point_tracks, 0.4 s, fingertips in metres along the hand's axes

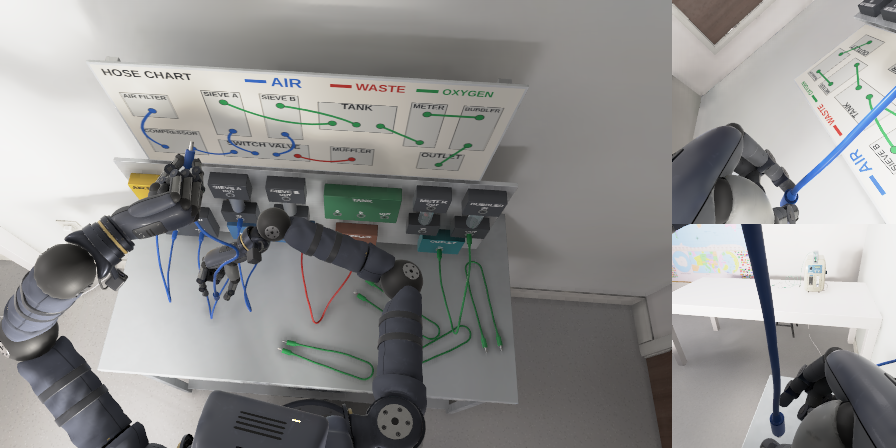R -274 158 1135, -19 88 44, -98 -20 -3, 19, tips 15 23 124, 15 71 126, 7 43 74, -10 40 66, -22 40 59. L -223 -88 749, 17 -89 43, -99 -15 8, 1, tips 11 -35 124, 17 -57 126, 7 -45 63, -10 -43 56, -22 -42 51. Base. Camera 1442, -1 -42 -91
0: (220.0, 247.1, 1.082)
1: (223.7, 293.7, 1.135)
2: (206.7, 290.4, 1.134)
3 thumb: (0.015, 0.023, 0.124)
4 index: (0.015, 0.071, 0.126)
5 middle: (0.007, 0.043, 0.074)
6 ring: (-0.010, 0.040, 0.066)
7 little: (-0.022, 0.040, 0.059)
10: (161.6, 236.3, 0.697)
11: (180.2, 163.7, 0.750)
12: (193.8, 165.7, 0.748)
13 thumb: (0.011, -0.035, 0.124)
14 index: (0.017, -0.057, 0.126)
15 middle: (0.007, -0.045, 0.063)
16 ring: (-0.010, -0.043, 0.056)
17 little: (-0.022, -0.042, 0.051)
base: (0.000, 0.000, 0.000)

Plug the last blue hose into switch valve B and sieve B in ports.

0: (220.5, 247.2, 1.083)
1: (221.1, 293.2, 1.136)
2: (209.2, 290.9, 1.135)
3 thumb: (0.015, 0.030, 0.124)
4 index: (0.015, 0.061, 0.126)
5 middle: (0.006, 0.043, 0.074)
10: (161.6, 236.2, 0.697)
11: (180.6, 163.7, 0.749)
12: (193.4, 165.6, 0.748)
13 thumb: (0.015, -0.051, 0.119)
14 index: (0.019, -0.040, 0.119)
16 ring: (-0.010, -0.044, 0.055)
17 little: (-0.021, -0.041, 0.051)
